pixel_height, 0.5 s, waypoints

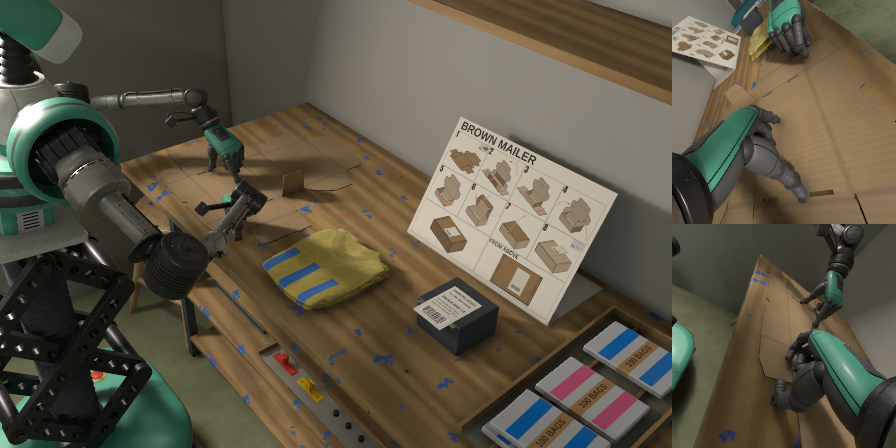R -249 1059 1481, -7 98 16, -34 -18 92, 18, tips 17 23 107, 17 69 108, 6 43 74, -10 40 66, -22 38 60. L -293 1049 1705, 2 100 0, -74 1 67, 79, tips 15 18 119, 15 -108 123, 6 -44 74, -10 -40 66, -22 -39 60. Base. Camera 1060, 0 58 82, 100 0 0

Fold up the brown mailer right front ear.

R232229000500500500484t501508498i500500500m500500500r500500499l500500500 L225180001501500502498t501498501i501497498m500500500l500500500
